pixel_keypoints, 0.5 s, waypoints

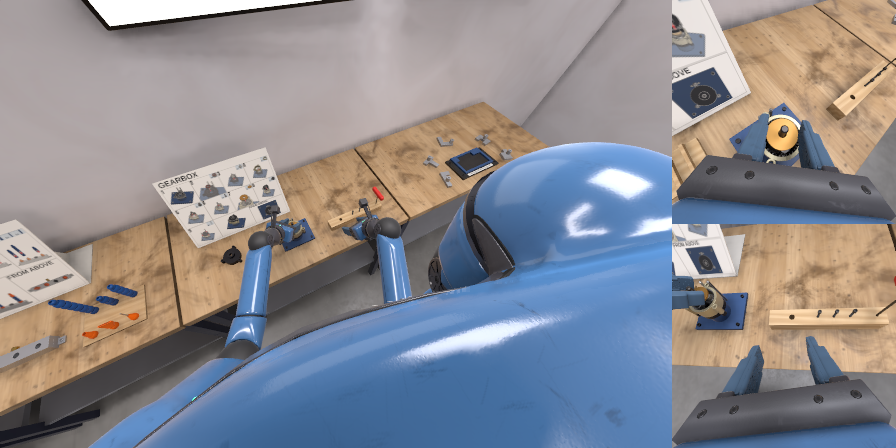R 64 6 861, -39 -5 92, 80 -52 31, 60. L -176 1 902, 25 -26 93, 94 29 -17, 42. Base. Camera 881, 0 -51 -86

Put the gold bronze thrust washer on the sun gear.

R532504500 L441512500465503498447494501 B500500500
